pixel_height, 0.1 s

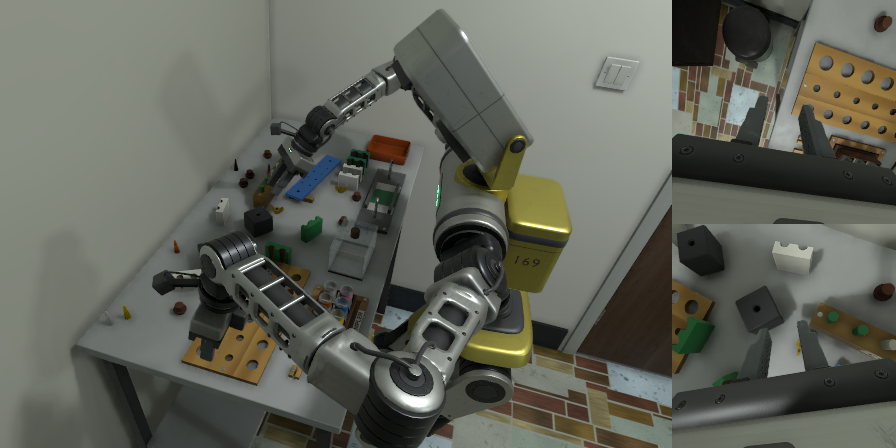R -114 731 1020, -54 81 -22, -37 0 93, 32. L -159 662 478, -20 98 4, 21 0 98, 37. Base. Camera 833, 4 64 77, 100 -6 0

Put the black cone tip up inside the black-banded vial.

R265173101500512500500 L212341171 B500500500
